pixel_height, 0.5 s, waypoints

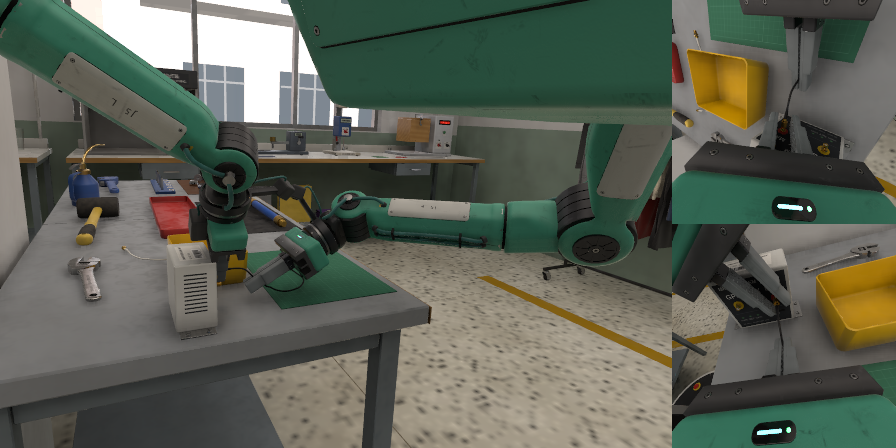R -125 269 677, -79 50 -37, -42 2 91, 1. L -177 235 651, -21 87 44, 37 48 -79, 18. Base. Camera 296, 1 23 97, 100 -5 0

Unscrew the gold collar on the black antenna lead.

R252282027500500500499 L215266060442499472500 B500500500
